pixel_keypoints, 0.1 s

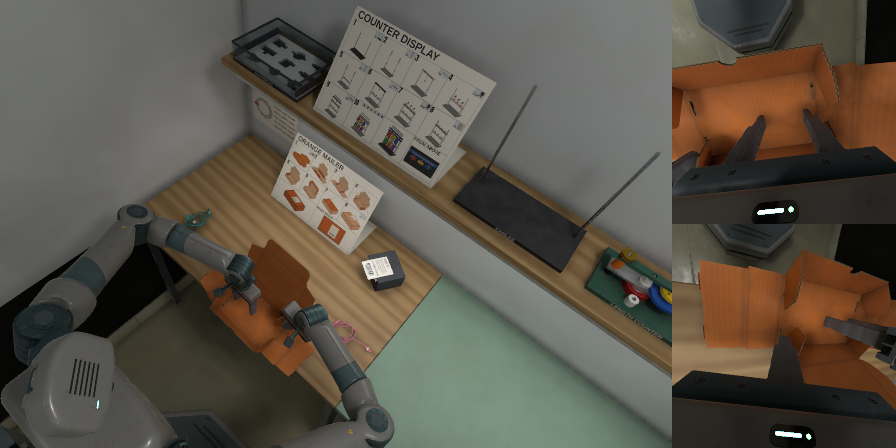R -169 342 1506, -40 27 88, -63 -78 -5, 0. L -320 281 1563, -11 56 82, -74 -60 31, 70. Base. Camera 2308, 11 -56 -82

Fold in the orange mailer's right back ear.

R455633520446642518443635518 L407597505399605506419633504 B500500500
